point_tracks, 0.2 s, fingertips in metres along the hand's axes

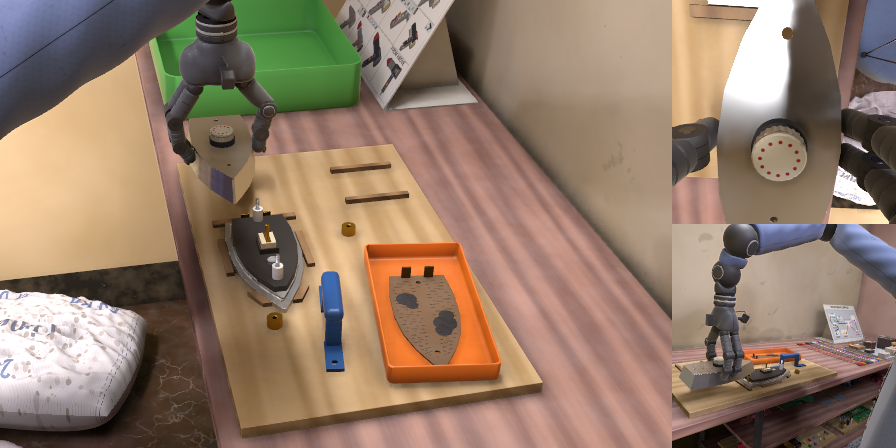R -178 -124 1543, -3 84 54, -97 10 -22, 88, tips 0 -60 176, 15 50 178, -15 52 178. Base. Camera 830, 3 -84 -53
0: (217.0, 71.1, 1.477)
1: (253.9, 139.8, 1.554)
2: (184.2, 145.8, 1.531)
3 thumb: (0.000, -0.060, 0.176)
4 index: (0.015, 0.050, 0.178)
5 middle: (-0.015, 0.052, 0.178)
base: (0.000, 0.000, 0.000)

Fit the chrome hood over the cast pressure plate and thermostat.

0: (225.1, 70.9, 1.437)
1: (257.9, 142.1, 1.512)
2: (195.9, 147.3, 1.492)
3 thumb: (0.000, -0.043, 0.175)
4 index: (0.015, 0.037, 0.177)
5 middle: (-0.015, 0.037, 0.177)
